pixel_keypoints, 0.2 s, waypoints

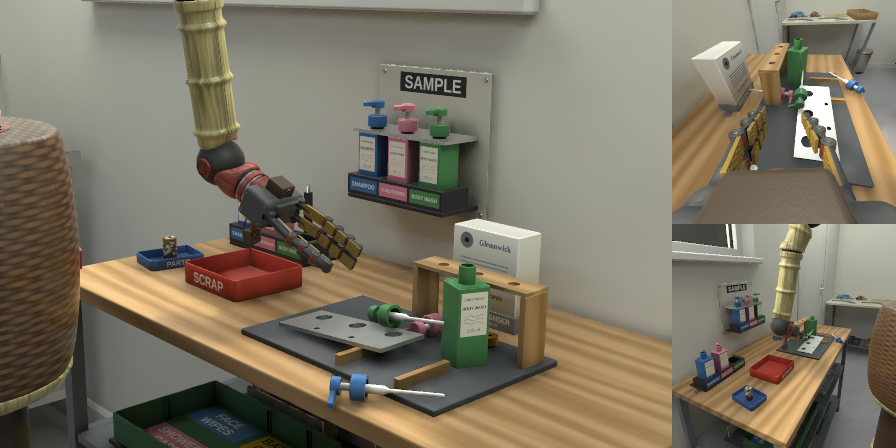R -2 51 1542, 70 57 -43, -61 18 -77, 57. Base. Camera 517, 1 -97 -23

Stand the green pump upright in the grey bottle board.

R472508475536569462499583466 B500500500
